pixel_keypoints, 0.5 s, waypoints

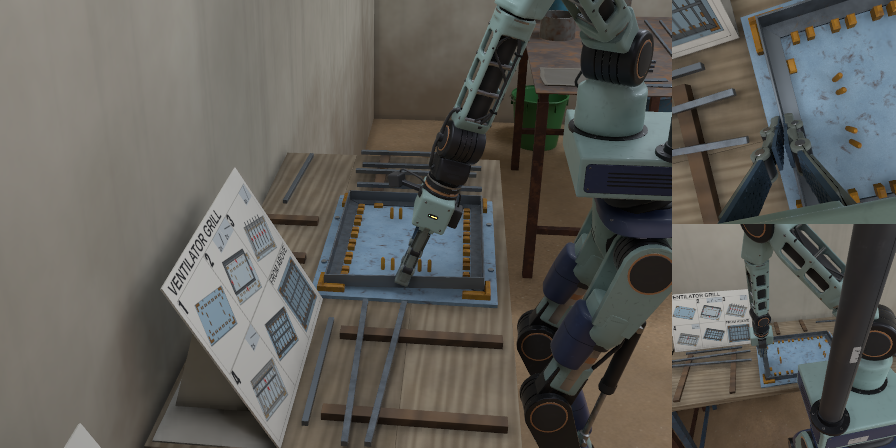R 128 93 1651, -31 83 46, 14 -44 89, 2. Base. Camera 860, -2 -90 -45

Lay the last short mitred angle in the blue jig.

R593501502568582503568575500 B500500500
